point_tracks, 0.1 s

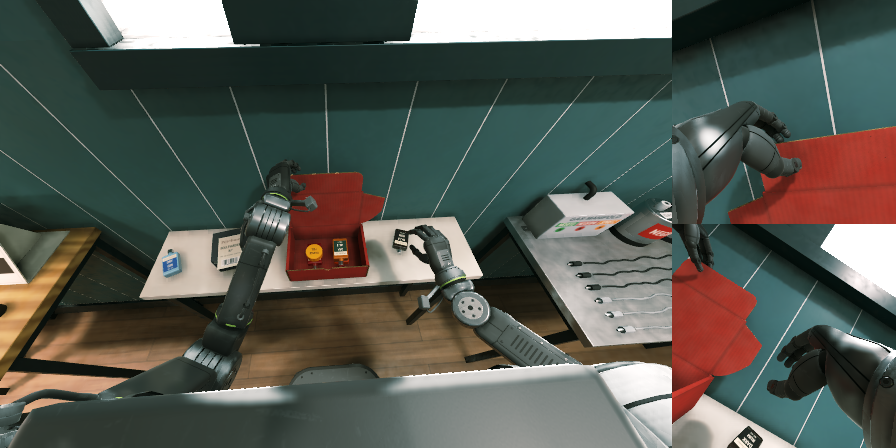R 205 43 593, -30 -24 92, -6 -96 -27, 28, tips 13 19 105, 18 60 106, 3 60 105, -10 61 102, -23 62 92. L -95 -122 578, 33 -17 93, 38 92 3, 31, tips 13 -16 104, 18 -60 105, 3 -59 106, -10 -60 102, -23 -59 92. Base. Head -4 53. Camera 1492, 0 -60 -80
0: (446.6, 256.7, 0.482)
1: (412.0, 247.8, 0.600)
2: (412.6, 230.6, 0.586)
3: (0.013, 0.019, 0.105)
4: (0.018, 0.060, 0.106)
5: (0.003, 0.060, 0.105)
6: (-0.010, 0.061, 0.102)
7: (-0.023, 0.062, 0.092)
10: (270.3, 174.1, 0.466)
11: (302.0, 184.9, 0.578)
12: (294.5, 166.6, 0.577)
13: (0.013, -0.016, 0.104)
14: (0.018, -0.060, 0.105)
15: (0.003, -0.059, 0.106)
16: (-0.010, -0.060, 0.102)
17: (-0.023, -0.059, 0.092)
base: (0.000, 0.000, 0.000)
head: (-0.063, 0.930)

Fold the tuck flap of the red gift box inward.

0: (450.8, 247.0, 0.503)
1: (408.5, 241.5, 0.610)
2: (412.0, 224.4, 0.601)
3: (0.013, 0.019, 0.104)
7: (-0.023, 0.061, 0.092)
10: (271.4, 178.1, 0.474)
11: (301.8, 186.4, 0.586)
12: (295.6, 171.5, 0.584)
13: (0.013, -0.020, 0.104)
14: (0.018, -0.054, 0.105)
15: (0.003, -0.053, 0.106)
16: (-0.010, -0.055, 0.102)
17: (-0.023, -0.054, 0.092)
head: (-0.064, 0.927)
